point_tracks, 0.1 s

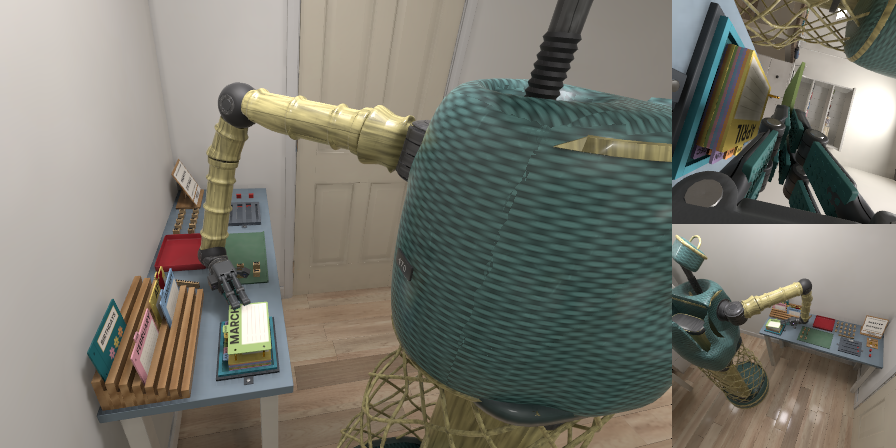R -272 225 980, 56 55 -62, 12 -79 -60, 2. Base. Camera 1596, 8 -86 -50
0: (223.6, 275.2, 1.054)
1: (239.2, 305.2, 0.987)
2: (238.8, 300.0, 0.974)
base: (0.000, 0.000, 0.000)

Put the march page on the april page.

0: (223.8, 276.3, 1.056)
1: (239.3, 306.0, 0.988)
2: (238.9, 301.4, 0.975)
